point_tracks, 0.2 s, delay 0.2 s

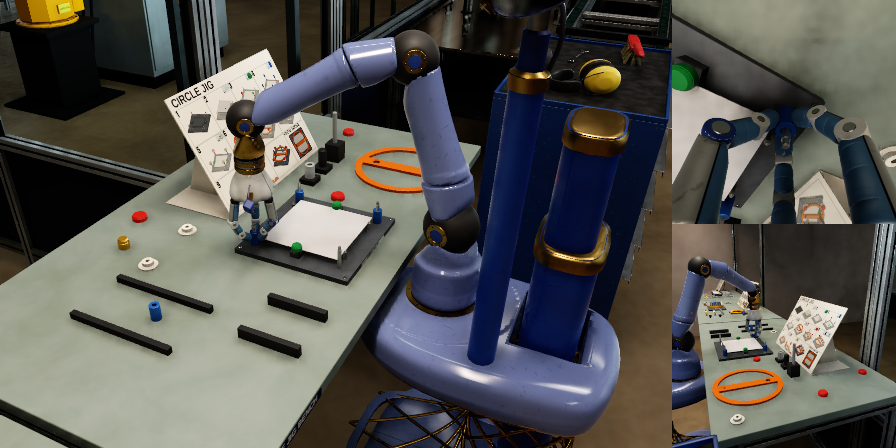R -168 18 1301, 0 85 53, -90 -23 37, 15, tips 0 -14 147, 15 8 146, -14 8 147. Base. Camera 747, 0 -85 -53
0: (250.1, 180.6, 1.238)
1: (261.4, 233.5, 1.295)
2: (247.2, 229.5, 1.308)
3: (0.000, -0.014, 0.147)
4: (0.015, 0.008, 0.146)
5: (-0.014, 0.008, 0.147)
base: (0.000, 0.000, 0.000)

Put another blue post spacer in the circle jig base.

0: (250.6, 181.6, 1.239)
1: (262.7, 234.7, 1.295)
2: (246.6, 230.1, 1.310)
3: (0.000, -0.016, 0.147)
4: (0.017, 0.010, 0.146)
5: (-0.016, 0.009, 0.147)
